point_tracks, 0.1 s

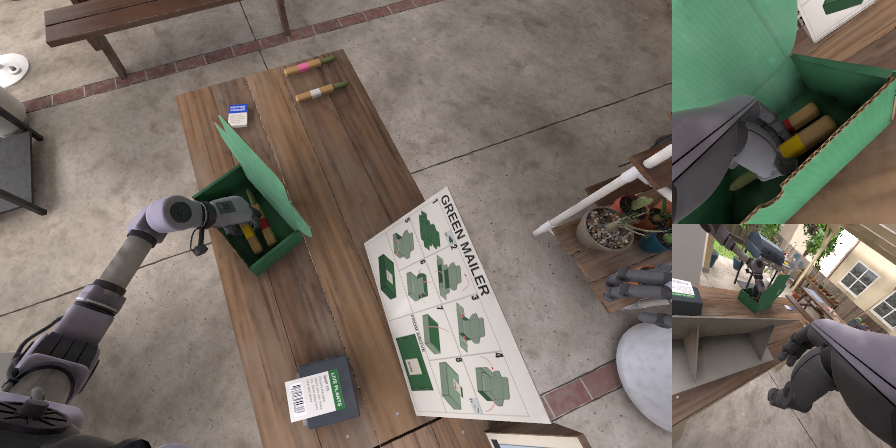R 456 125 477, -13 30 94, -77 -63 10, 43, tips 15 18 124, 23 76 125, 5 76 125, -11 40 66, -27 38 59. L -241 13 839, 1 35 94, -87 46 -16, 22, tips 15 -27 125, 22 -64 125, 5 -64 124, -12 -43 56, -28 -40 51. Base. Camera 811, 0 -36 -93
0: (734.9, 298.0, 0.364)
1: (647.8, 317.1, 0.474)
2: (612.3, 290.4, 0.480)
3: (0.015, 0.018, 0.124)
4: (0.023, 0.076, 0.125)
5: (0.005, 0.076, 0.125)
6: (-0.011, 0.040, 0.066)
7: (-0.027, 0.038, 0.059)
10: (231.9, 210.3, 0.727)
11: (239.2, 231.2, 0.836)
12: (253.3, 224.0, 0.842)
13: (0.015, -0.027, 0.125)
14: (0.022, -0.064, 0.125)
15: (0.005, -0.064, 0.124)
16: (-0.012, -0.043, 0.056)
17: (-0.028, -0.040, 0.051)
base: (0.000, 0.000, 0.000)

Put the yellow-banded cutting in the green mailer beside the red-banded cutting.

0: (735.2, 298.1, 0.364)
1: (648.0, 317.2, 0.474)
2: (612.6, 290.5, 0.480)
4: (0.023, 0.075, 0.125)
10: (232.6, 211.3, 0.732)
11: (239.2, 232.2, 0.840)
12: (253.5, 225.0, 0.848)
13: (0.015, -0.029, 0.125)
14: (0.022, -0.066, 0.125)
15: (0.005, -0.066, 0.126)
17: (-0.028, -0.041, 0.051)
